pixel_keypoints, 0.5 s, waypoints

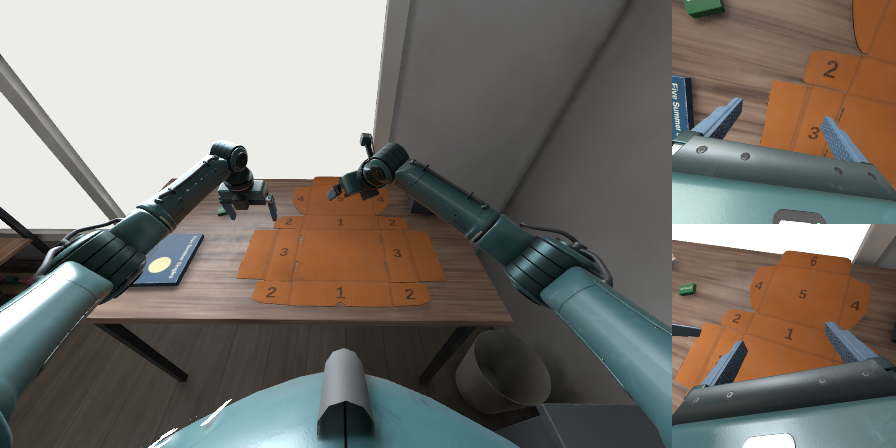R 40 -94 658, -30 11 95, 89 -33 32, 110. L -240 -24 694, -2 60 80, 100 3 0, 110. Base. Camera 545, 0 -74 -67

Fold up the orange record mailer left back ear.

R538444558495473525537486524 L405442500 B500500500
